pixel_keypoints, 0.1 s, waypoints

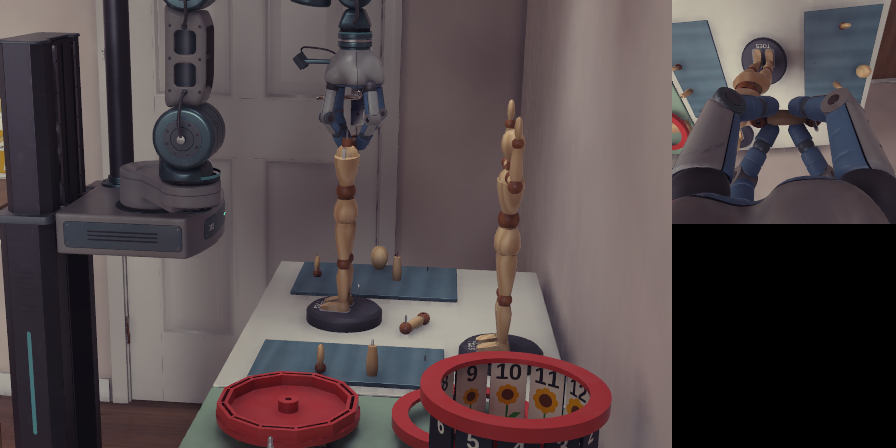R 30 -151 1805, -1 97 26, 83 -13 55, 22, tips 0 -21 157, 20 0 157, 0 21 157, -21 0 157. Base. Camera 631, 1 -97 -25

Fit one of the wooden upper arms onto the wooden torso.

R517271500509373502523371498t500508497i487502494m502487494r514502494 B500500500
